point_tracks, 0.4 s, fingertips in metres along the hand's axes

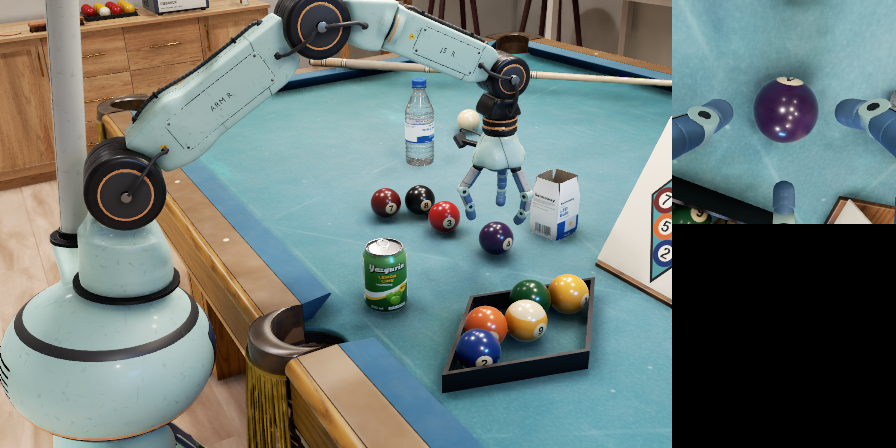R 296 -27 1364, 6 90 42, 98 -13 14, 79, tips 0 -48 146, 41 24 147, -41 24 147. Base. Camera 664, -6 -90 -42
0: (497.9, 146.6, 1.313)
1: (469.9, 211.9, 1.357)
2: (521.3, 205.0, 1.371)
3 thumb: (0.000, -0.048, 0.146)
4 index: (0.041, 0.024, 0.147)
5 middle: (-0.041, 0.024, 0.147)
base: (0.000, 0.000, 0.000)

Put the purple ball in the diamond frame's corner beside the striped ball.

0: (498.1, 152.4, 1.318)
1: (470.2, 217.3, 1.362)
2: (521.7, 210.0, 1.376)
3 thumb: (0.000, -0.047, 0.147)
4 index: (0.042, 0.025, 0.147)
5 middle: (-0.042, 0.024, 0.147)
